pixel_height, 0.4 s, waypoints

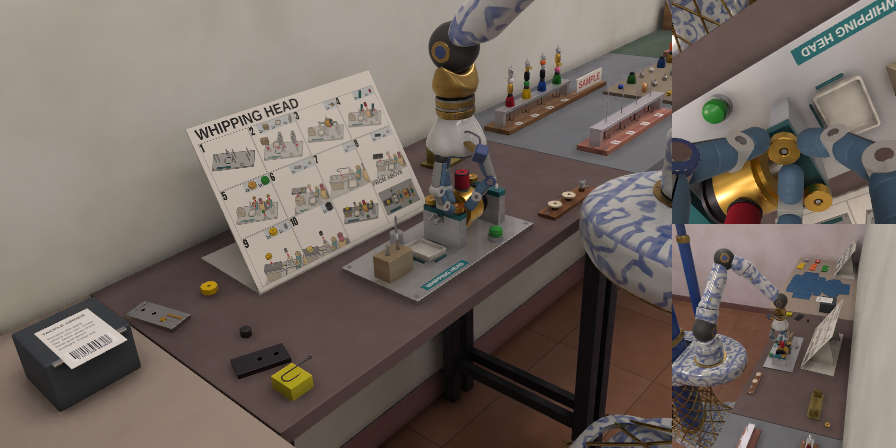R 151 491 1023, 0 100 -1, -96 0 27, 21, tips 0 -19 145, 16 10 145, -12 13 145. Base. Camera 581, -4 45 89, 100 9 0

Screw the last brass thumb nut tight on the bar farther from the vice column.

R454162150500501500508t500497501i504502501m493498502 B500500500
